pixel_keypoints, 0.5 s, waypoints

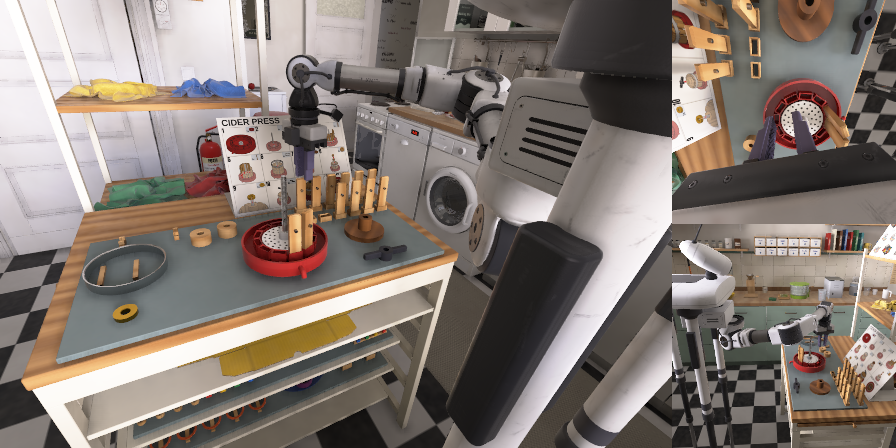R -78 -125 778, -5 87 48, 68 38 -62, 24. Base. Camera 477, 5 -87 -49

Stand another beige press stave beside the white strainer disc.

R463356687461414680467423672 B500500500
